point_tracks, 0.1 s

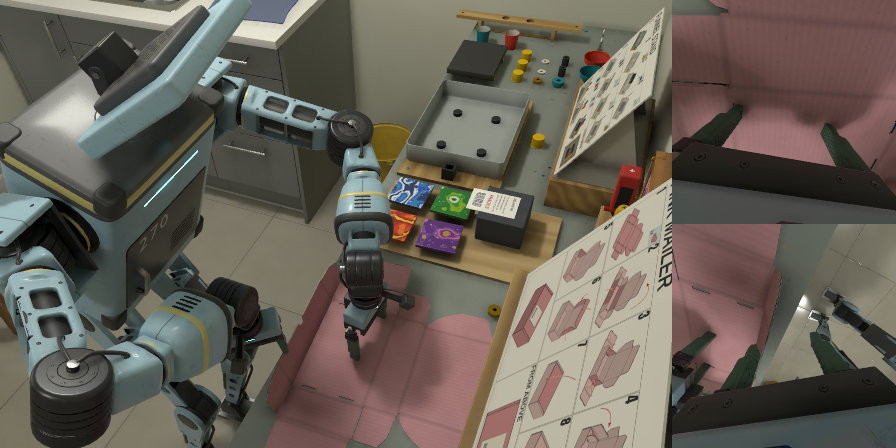R -140 251 1179, 17 58 79, -96 27 1, 70. L 70 233 1287, 8 71 70, -50 63 -59, 110. Base. Camera 1085, -7 -71 -70
0: (245.5, 324.0, 1.083)
1: (285.5, 345.5, 1.178)
2: (241.0, 357.7, 1.179)
10: (365.3, 296.9, 1.204)
11: (353.0, 355.4, 1.249)
12: (381.4, 310.4, 1.326)
base: (0.000, 0.000, 0.000)

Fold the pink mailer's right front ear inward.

0: (240.9, 332.2, 1.078)
1: (278.3, 356.2, 1.173)
2: (232.8, 357.5, 1.182)
10: (365.8, 301.2, 1.216)
11: (352.8, 359.1, 1.260)
12: (381.6, 314.9, 1.338)
